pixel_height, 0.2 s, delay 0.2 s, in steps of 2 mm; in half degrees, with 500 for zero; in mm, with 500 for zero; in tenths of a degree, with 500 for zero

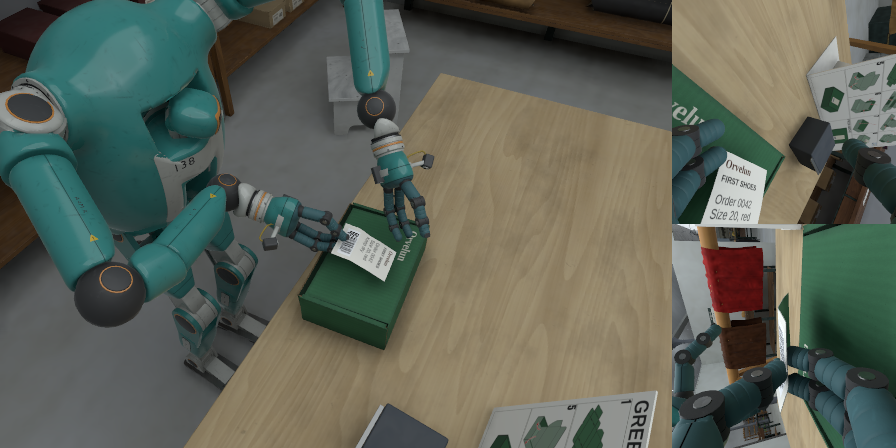R -3 724 601, 93 27 -26, -26 96 7, 0, tips 0 -5 145, 12 8 146, -12 7 146. L 132 698 594, 28 64 -71, 24 -77 -60, 88, tips 0 53 146, 12 -52 147, -12 -52 147. Base. Camera 1674, -1 75 66, 100 1 0

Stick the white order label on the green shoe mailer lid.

R341248459507500523500t500509496i500493496m500493497 L410230488500500500501t500500500i500500500m500500500 B500500500
